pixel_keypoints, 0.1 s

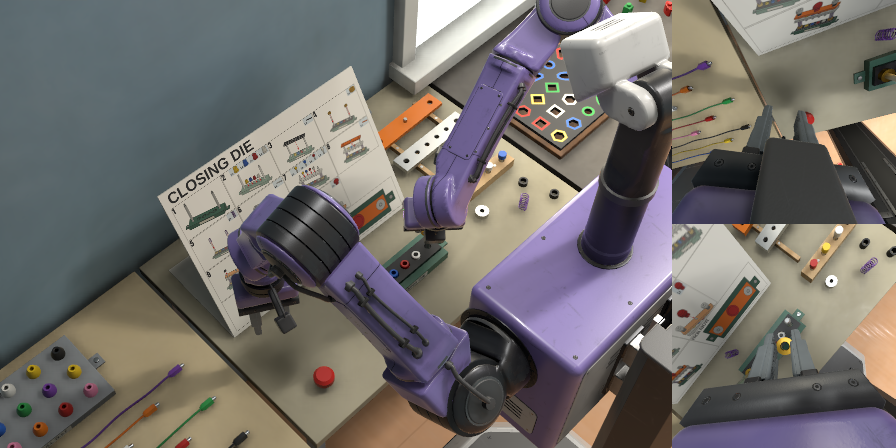R 156 -1 1659, 0 16 99, 100 -3 0, 22. L -105 156 1568, 3 58 81, 97 -20 12, 33. Base. Camera 1496, -2 -58 -81

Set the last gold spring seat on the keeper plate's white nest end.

R590454507585466508602472505 L428584500 B500500500
